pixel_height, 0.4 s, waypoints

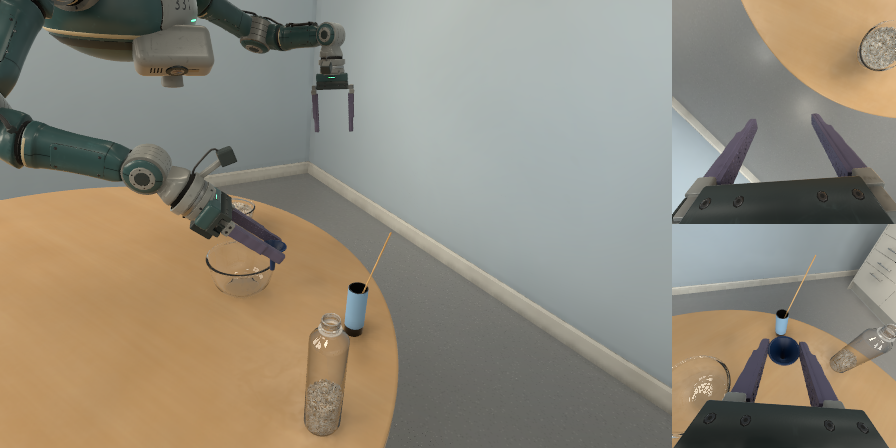R -74 369 616, 78 61 17, 22 -1 -98, 43. L 17 300 1151, 11 99 -13, -99 12 6, 80. Camera 569, 3 46 89, 100 -8 0

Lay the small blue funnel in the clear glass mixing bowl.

R241231148500452503496
